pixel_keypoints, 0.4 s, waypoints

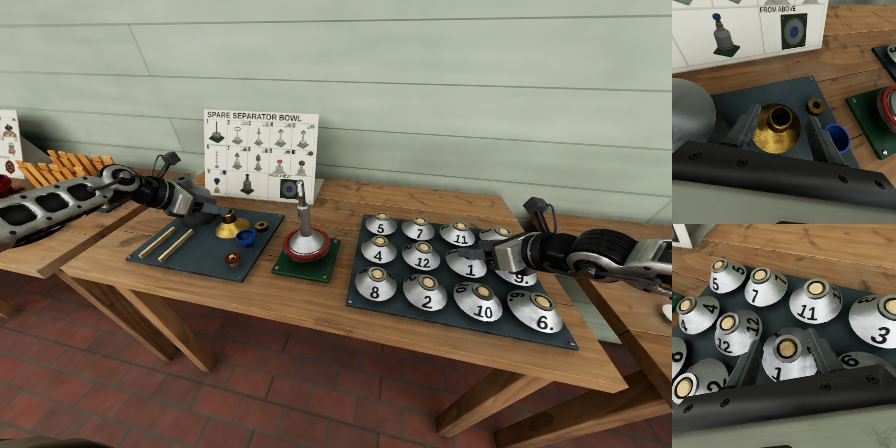R 325 57 527, -29 6 95, 92 -25 30, 57. L -327 -49 619, 50 14 85, 76 41 -51, 60. Camera 443, 0 -78 -63

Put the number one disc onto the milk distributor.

R690543515622545512646531511 L332456499389480499375464499
